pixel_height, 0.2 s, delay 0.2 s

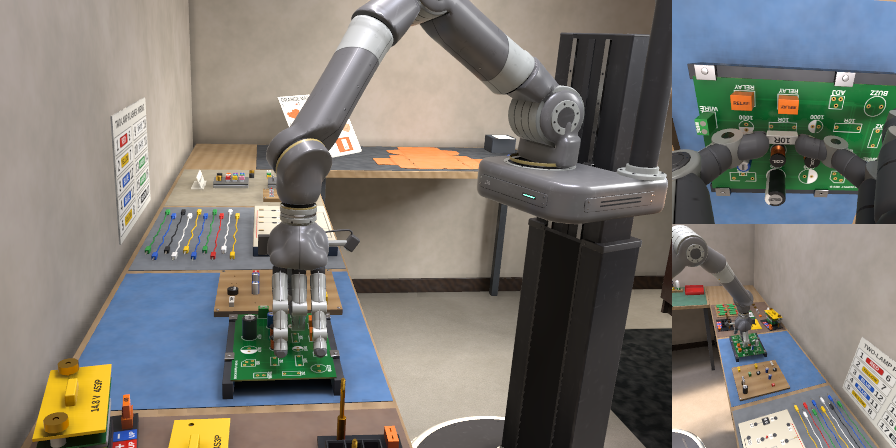R -51 468 983, 0 100 -2, 11 -2 -99, 24, tips 0 -26 158, 30 111 168, 0 21 160, -30 111 167. Base. Camera 518, 1 29 96, 100 -3 0

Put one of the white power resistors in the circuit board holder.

R296321048500500500485t500502499i500506495m500497499r500500500
